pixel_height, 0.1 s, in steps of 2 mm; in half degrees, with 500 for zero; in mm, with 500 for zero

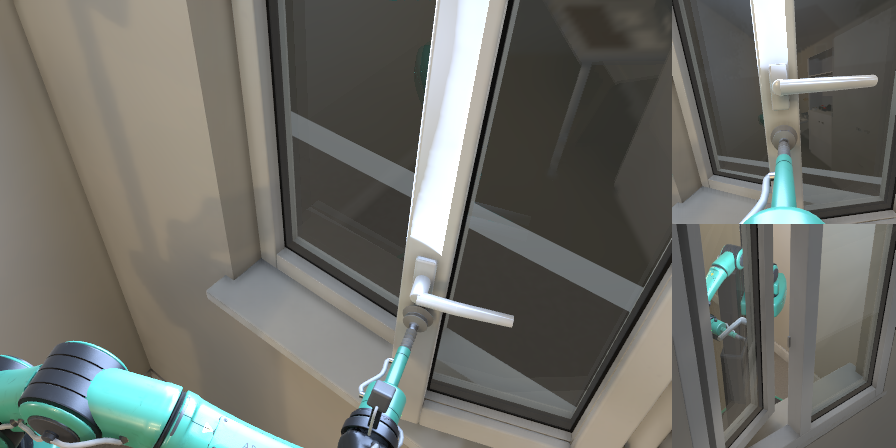R 119 713 527, 38 0 92, 92 -1 -38, 40. Camera 2130, 0 71 71, 100 -1 0

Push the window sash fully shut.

R418313709500494500500
